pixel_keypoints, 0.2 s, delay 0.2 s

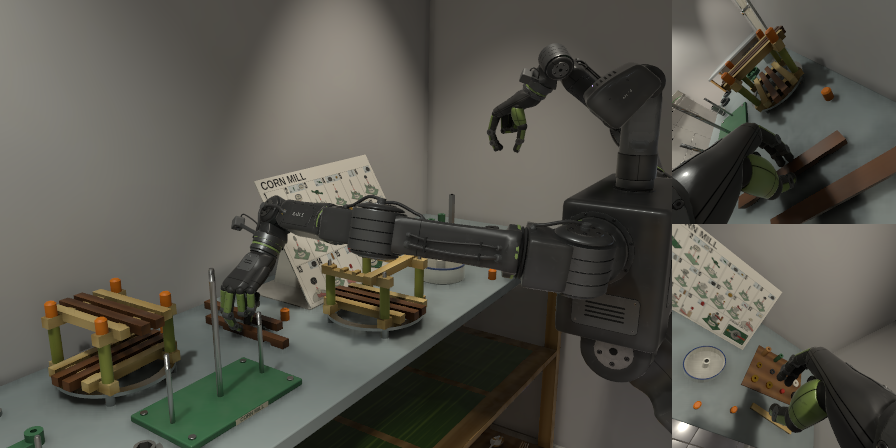R 411 -187 1589, 3 97 26, -73 -16 67, 33, tips 15 23 125, 24 70 125, 6 70 125, -10 41 66, -21 39 59. L -185 191 1301, 2 97 25, 61 -21 77, 14, tips 15 -33 125, 24 -61 126, 6 -62 126, -10 -40 66, -21 -39 60. Base. Camera 545, -2 -97 -26

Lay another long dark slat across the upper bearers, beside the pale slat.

R671307500681384498658381501t500500499i500500500m500500500r500500500l500500500 L402560502410645498402649506t501489497i498506499m500504499r500500497l501499498
